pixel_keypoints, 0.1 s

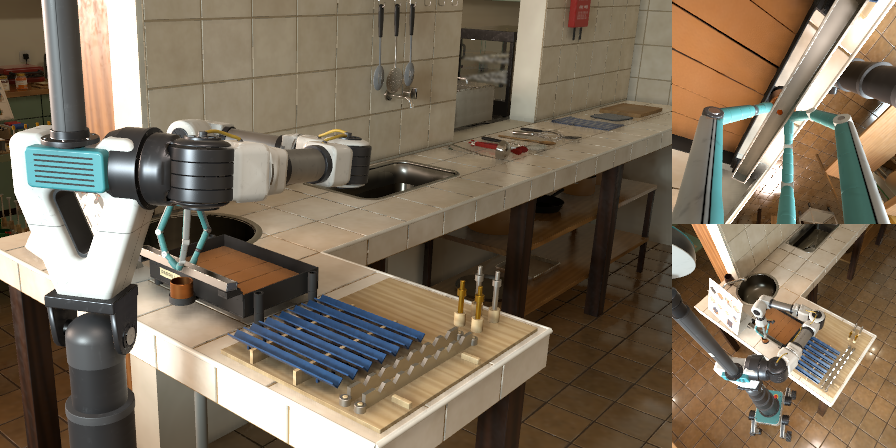R -345 95 1724, -10 97 23, -66 11 -74, 20, tips 0 -25 199, 4 11 195, -5 11 195. Base. Camera 743, 2 -95 -31

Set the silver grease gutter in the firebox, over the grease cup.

R347486497352561497342564504t500529491i483482490m517482490 B500500500
